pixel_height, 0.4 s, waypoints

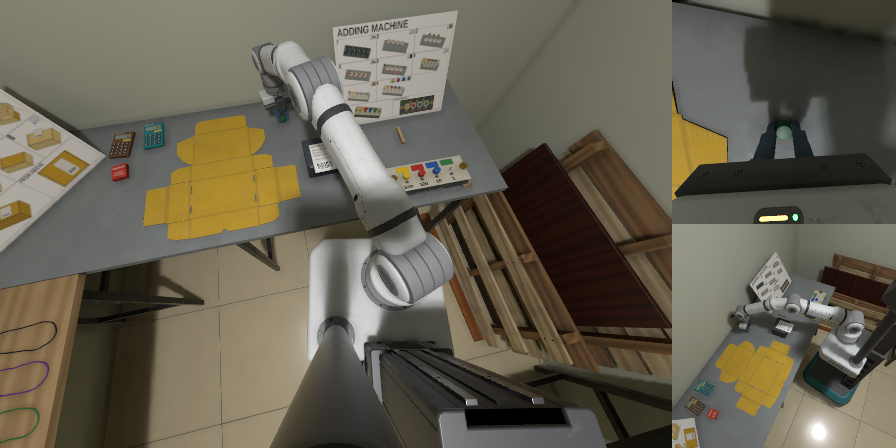R -213 682 720, 1 100 -1, 90 0 44, 21. Base. Camera 696, 0 93 36, 100 0 0

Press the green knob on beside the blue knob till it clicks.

R281108056500501500479
